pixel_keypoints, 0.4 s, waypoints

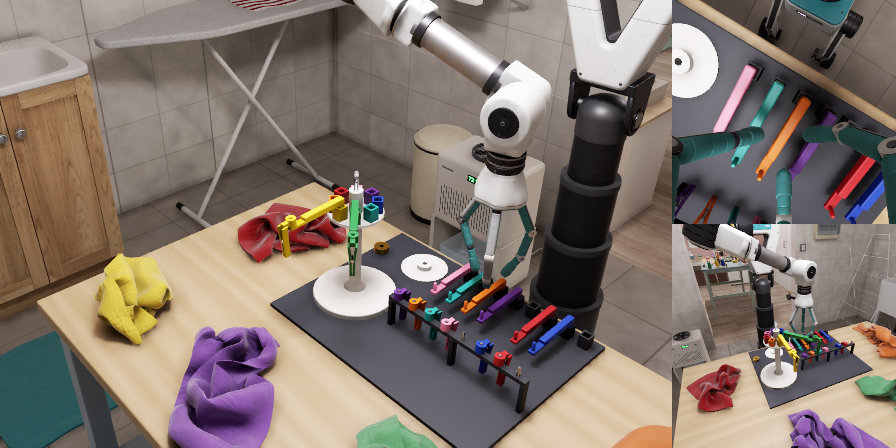R 260 83 1203, 0 84 54, 67 40 -63, 42, tips 0 -28 199, 24 14 199, -24 13 199. Base. Camera 803, 0 -84 -54

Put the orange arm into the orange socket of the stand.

R667493512645570510672592514t500501500i500500500m500500500 B500500500
